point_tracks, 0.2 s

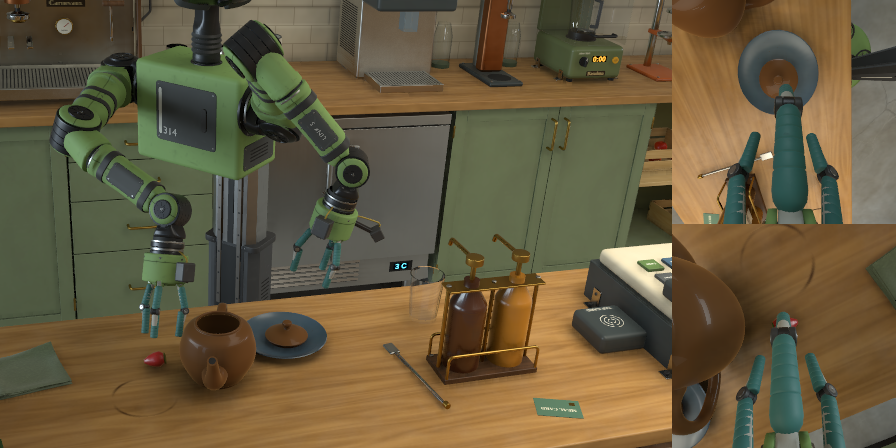R -334 202 1749, -9 100 -2, -89 -9 -44, 62. L -42 93 1813, -32 87 38, -55 -50 67, 70. Camera 999, 7 -91 -42
0: (164.5, 266.4, 1.752)
1: (179.7, 330.4, 1.767)
2: (137.1, 328.7, 1.731)
10: (332.9, 217.4, 1.767)
11: (301.4, 258.6, 1.843)
12: (326.3, 283.1, 1.783)

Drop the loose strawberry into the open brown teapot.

0: (163.7, 271.9, 1.751)
1: (177.4, 336.1, 1.763)
2: (137.6, 334.4, 1.732)
10: (333.0, 217.5, 1.767)
11: (301.5, 258.6, 1.843)
12: (326.3, 283.2, 1.783)
